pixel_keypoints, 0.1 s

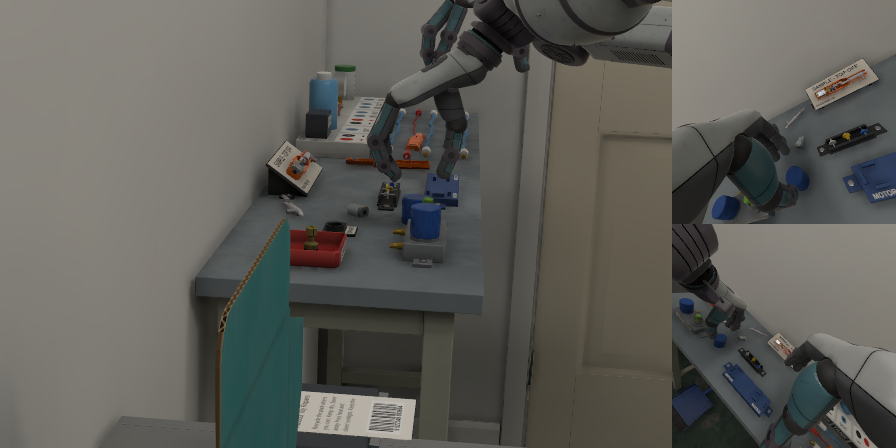R 225 -256 1763, -3 96 27, -98 2 -18, 119, tips 21 -14 152, 30 130 154, 6 130 155. L 116 -81 1565, -3 97 26, 100 1 7, 50, tips 21 -23 153, 34 -93 154, 9 -93 154. Base. Camera 418, 3 -96 -27

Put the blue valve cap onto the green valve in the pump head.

R646144500t500500500i500500500 L585292501604419501558419501t500498500i500501500m500501500 B500500500
